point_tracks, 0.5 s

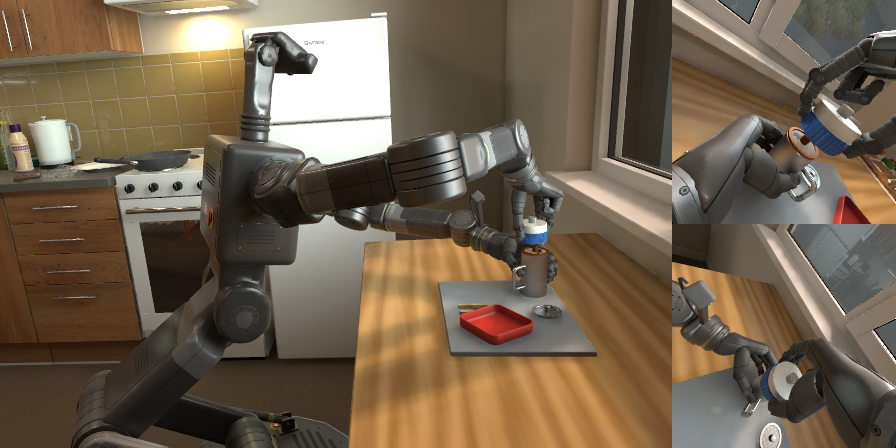R 401 13 1064, 7 96 27, 83 -20 52, 52, tips 14 13 124, 24 80 126, 6 81 125, -10 43 56, -22 42 51. L 418 98 1086, 1 55 -84, -100 7 3, 44, tips 16 -16 124, 21 -74 125, 5 -75 125, -12 -75 121, -28 -70 110. Base. Camera 474, -7 -96 -27
0: (531.8, 171.8, 1.032)
1: (518.6, 233.2, 1.046)
2: (540.9, 225.8, 1.083)
3: (0.014, 0.013, 0.124)
4: (0.024, 0.080, 0.126)
5: (0.006, 0.081, 0.125)
6: (-0.010, 0.043, 0.056)
7: (-0.022, 0.042, 0.051)
10: (516.6, 237.0, 1.186)
11: (518.7, 270.5, 1.087)
12: (549.5, 268.5, 1.085)
13: (0.016, -0.016, 0.124)
14: (0.021, -0.074, 0.125)
15: (0.005, -0.075, 0.125)
16: (-0.012, -0.075, 0.121)
17: (-0.028, -0.070, 0.110)
base: (0.000, 0.000, 0.000)

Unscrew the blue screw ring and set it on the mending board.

0: (483.9, 188.5, 1.045)
1: (474.4, 248.2, 1.062)
2: (492.5, 241.7, 1.093)
3: (0.017, 0.046, 0.116)
4: (0.023, 0.064, 0.123)
5: (0.006, 0.064, 0.121)
6: (-0.011, 0.042, 0.056)
7: (-0.021, 0.041, 0.051)
10: (516.6, 238.3, 1.188)
11: (522.2, 271.8, 1.088)
12: (545.8, 270.5, 1.087)
13: (0.018, -0.063, 0.106)
14: (0.020, -0.046, 0.116)
15: (0.005, -0.059, 0.120)
16: (-0.012, -0.067, 0.120)
17: (-0.027, -0.070, 0.110)
